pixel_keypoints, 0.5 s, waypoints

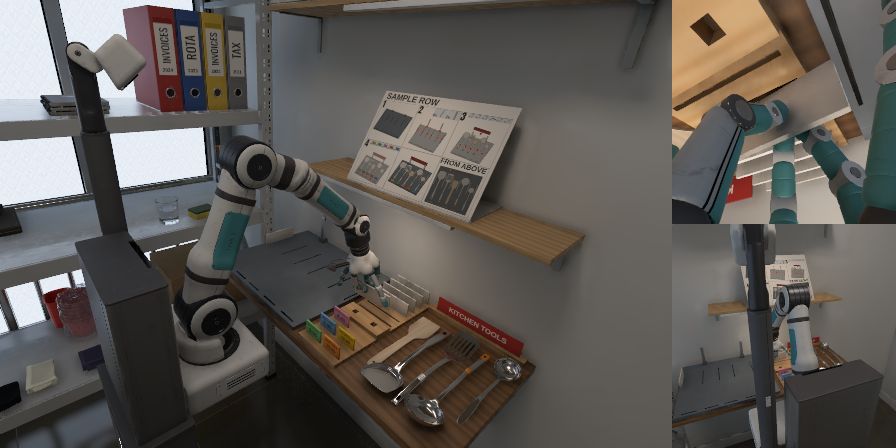R 102 210 1218, 18 84 51, 66 -48 57, 2, tips 0 -8 146, 94 -31 143, 6 7 147, -6 7 147, -98 -31 141. Base. Camera 748, 6 -91 -41

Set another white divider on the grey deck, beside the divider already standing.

R496527564500570564501566561t500514490i500500500m490487490r510488490l508502504 B500500500
